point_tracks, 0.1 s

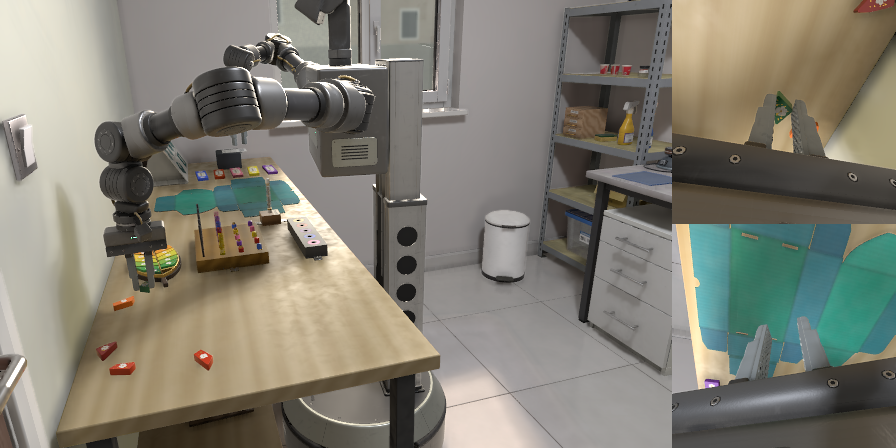R -348 -298 1807, 3 94 33, -75 24 -62, 29. L -392 119 1021, 3 95 32, -94 14 -31, 18. Base. Camera 515, -3 -94 -33
0: (235.5, 106.5, 1.768)
1: (244.4, 139.6, 1.822)
2: (232.5, 141.4, 1.792)
10: (133.3, 225.9, 0.983)
11: (132.7, 283.2, 1.015)
12: (152.6, 279.9, 1.027)
base: (0.000, 0.000, 0.000)

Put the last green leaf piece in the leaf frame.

0: (235.6, 106.6, 1.768)
1: (244.4, 139.6, 1.822)
2: (232.6, 141.4, 1.792)
10: (139.7, 216.5, 1.039)
11: (143.7, 269.7, 1.077)
12: (153.3, 269.1, 1.079)
